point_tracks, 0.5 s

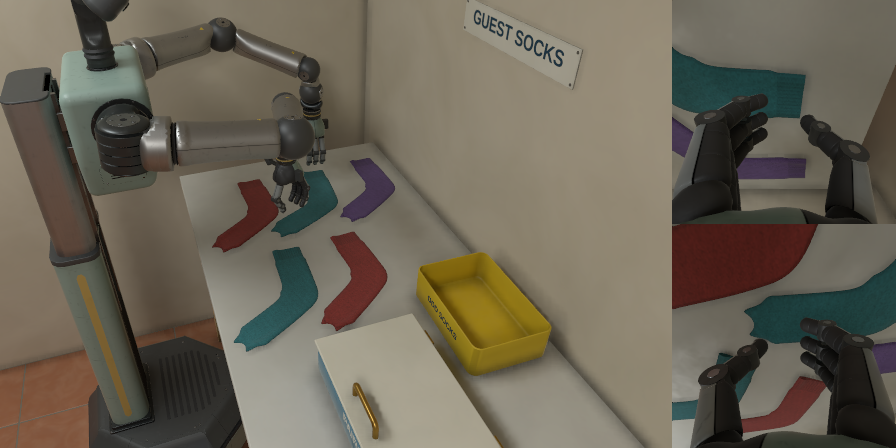R -139 -62 1688, 2 81 59, 66 -45 60, 38, tips 0 -28 145, 23 27 147, 0 27 147, -23 27 147. L -77 -231 1924, 1 82 57, -24 -56 80, 38, tips 0 29 145, 23 -27 147, 0 -27 147, -23 -27 147. Base. Camera 1017, -1 -81 -58
0: (286.1, 167.8, 1.618)
1: (281.9, 206.6, 1.671)
2: (295.5, 198.4, 1.706)
3: (0.000, -0.028, 0.145)
4: (0.023, 0.027, 0.147)
5: (0.000, 0.027, 0.147)
6: (-0.023, 0.027, 0.147)
10: (311.3, 123.1, 1.855)
11: (310.6, 151.6, 1.947)
12: (314.1, 159.4, 1.901)
13: (0.000, 0.029, 0.145)
14: (0.023, -0.027, 0.147)
15: (0.000, -0.027, 0.147)
16: (-0.023, -0.027, 0.147)
base: (0.000, 0.000, 0.000)

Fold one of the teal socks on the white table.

0: (285.3, 172.1, 1.624)
1: (281.6, 210.6, 1.678)
2: (295.2, 202.1, 1.712)
4: (0.023, 0.027, 0.146)
5: (0.000, 0.027, 0.146)
6: (-0.023, 0.027, 0.146)
10: (311.2, 126.6, 1.863)
11: (310.6, 155.1, 1.954)
12: (314.1, 162.7, 1.908)
base: (0.000, 0.000, -0.001)
